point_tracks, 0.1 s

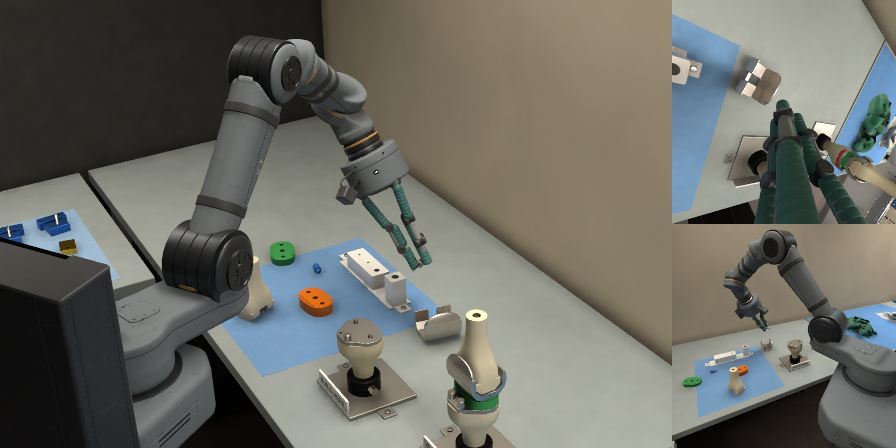R 141 56 1871, 46 88 14, 89 -46 -6, 14. Base. Camera 1081, -5 -88 -47
0: (387.0, 193.5, 1.855)
1: (410.6, 261.3, 1.872)
2: (428.7, 252.1, 1.870)
base: (0.000, 0.000, 0.000)

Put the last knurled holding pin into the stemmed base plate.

0: (375.6, 196.0, 1.849)
1: (405.8, 261.8, 1.860)
2: (420.2, 253.6, 1.854)
